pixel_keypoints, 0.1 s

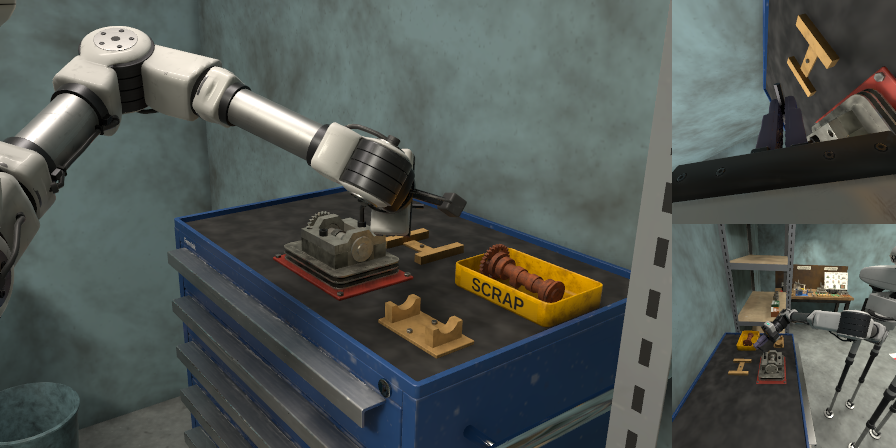R 99 -27 995, 24 14 96, -8 99 -13, 5. Base. Camera 1357, -1 -95 -32

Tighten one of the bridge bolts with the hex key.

R541452485565468483563488484 B500500500
